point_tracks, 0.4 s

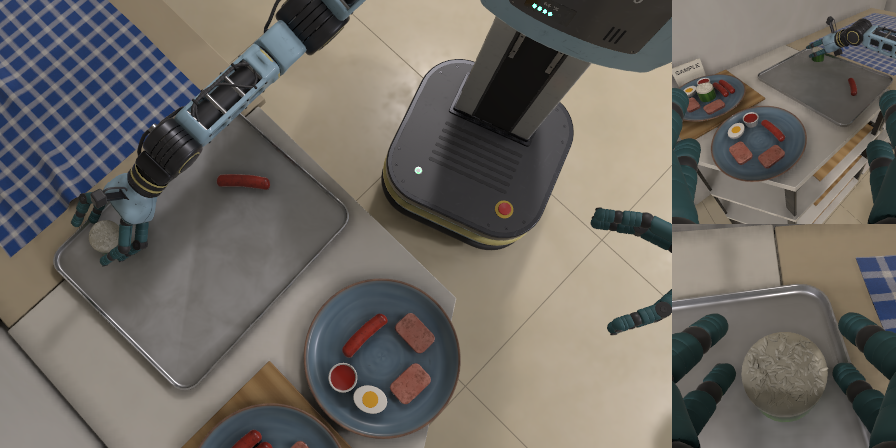R -393 22 1073, -65 63 41, -63 -76 18, 67, tips 19 -42 131, 19 41 131, -19 42 131, -19 -42 131. L 334 57 774, -97 11 23, -4 -96 28, 112, tips 19 66 131, 19 -66 131, -19 -66 131, -19 66 131. Base. Camera 1104, 0 -22 -97
0: (137.6, 189.3, 1.023)
1: (114.4, 256.3, 1.065)
2: (85.3, 216.8, 1.080)
3: (0.019, -0.042, 0.131)
4: (0.019, 0.041, 0.131)
5: (-0.019, 0.042, 0.131)
6: (-0.019, -0.042, 0.131)
10: (721.5, 260.3, 0.747)
11: (602.9, 217.7, 0.793)
12: (620.6, 324.7, 0.756)
13: (0.019, 0.066, 0.131)
14: (0.019, -0.066, 0.131)
15: (-0.019, -0.066, 0.131)
16: (-0.019, 0.066, 0.131)
base: (0.000, 0.000, 0.000)

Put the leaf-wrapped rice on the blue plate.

0: (137.5, 189.4, 1.023)
1: (111.1, 252.0, 1.067)
2: (88.4, 221.1, 1.079)
3: (0.019, -0.030, 0.131)
4: (0.019, 0.029, 0.131)
5: (-0.019, 0.030, 0.131)
6: (-0.019, -0.030, 0.131)
10: (721.3, 260.4, 0.747)
11: (602.7, 217.7, 0.793)
12: (620.4, 324.7, 0.756)
